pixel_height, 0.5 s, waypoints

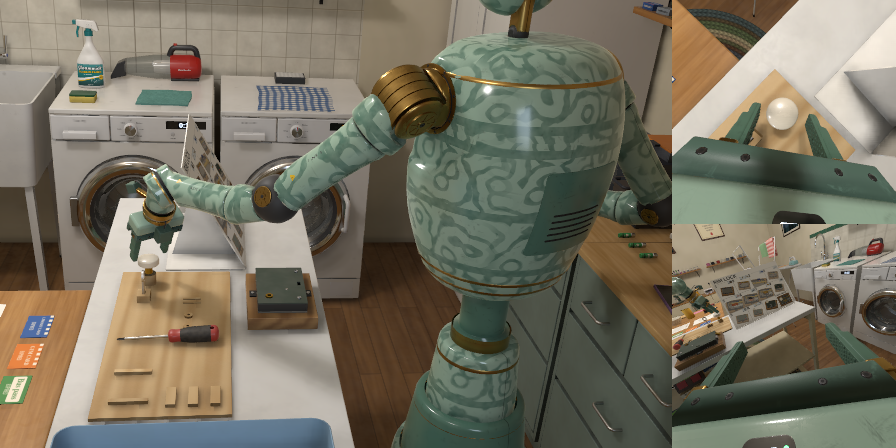R 376 714 1834, -93 14 35, 35 1 94, 110. L -371 817 1589, -25 91 34, 78 -2 63, 64. Base. Camera 910, 3 41 91, 100 -6 0

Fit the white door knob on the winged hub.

R466187196 L148259070500500500500
